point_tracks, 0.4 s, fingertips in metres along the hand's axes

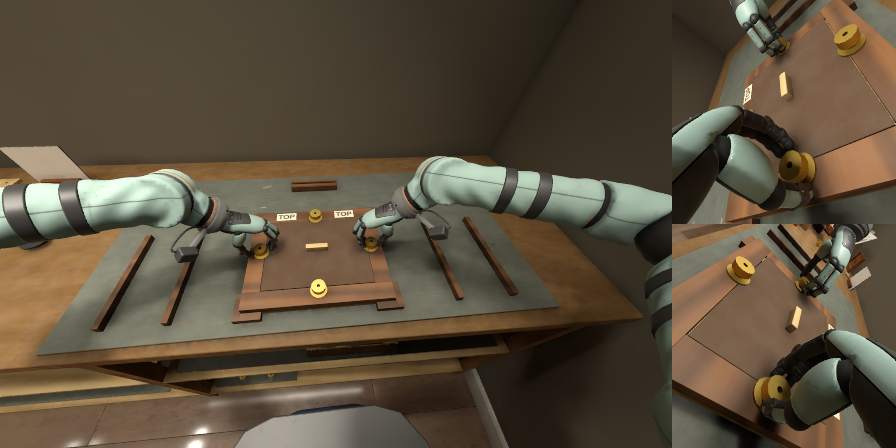R 81 42 513, -2 66 75, -99 -10 6, 19, tips 12 23 104, 19 55 105, 4 55 105. L -168 54 493, -2 67 75, -89 33 -32, 38, tips 13 -14 105, 20 -65 105, 6 -65 105. Base. Camera 462, 2 -66 -75
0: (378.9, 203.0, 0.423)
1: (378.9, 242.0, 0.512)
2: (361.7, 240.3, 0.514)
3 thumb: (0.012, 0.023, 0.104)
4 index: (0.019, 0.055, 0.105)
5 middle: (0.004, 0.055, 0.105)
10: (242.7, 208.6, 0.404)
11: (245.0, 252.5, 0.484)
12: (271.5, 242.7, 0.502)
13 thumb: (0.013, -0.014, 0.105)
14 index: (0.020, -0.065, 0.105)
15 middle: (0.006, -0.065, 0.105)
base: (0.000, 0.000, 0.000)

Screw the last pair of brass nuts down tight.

0: (379.0, 202.7, 0.423)
1: (375.7, 241.4, 0.512)
2: (365.0, 240.3, 0.514)
3 thumb: (0.017, 0.054, 0.091)
4 index: (0.017, 0.037, 0.098)
5 middle: (0.004, 0.041, 0.099)
10: (243.1, 209.7, 0.406)
11: (246.6, 252.6, 0.487)
12: (270.4, 243.9, 0.504)
13 thumb: (0.012, -0.019, 0.105)
14 index: (0.020, -0.060, 0.105)
15 middle: (0.006, -0.060, 0.105)
base: (0.000, 0.000, 0.001)
